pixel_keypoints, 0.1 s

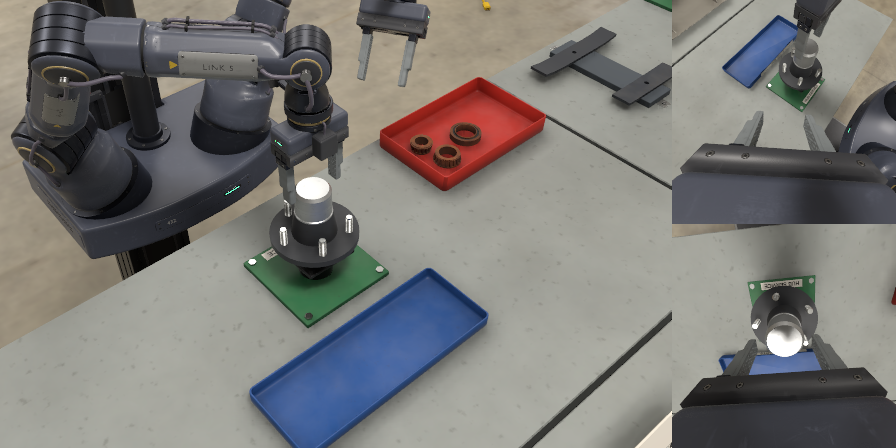R -37 -64 1185, 1 71 70, 76 -46 45, 78. L 77 -246 1274, -19 98 11, -95 -21 22, 58. Base. Camera 994, -1 -71 -70

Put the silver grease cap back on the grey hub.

R463308470440428471492386473 L559170500523273500568284500 B500500500
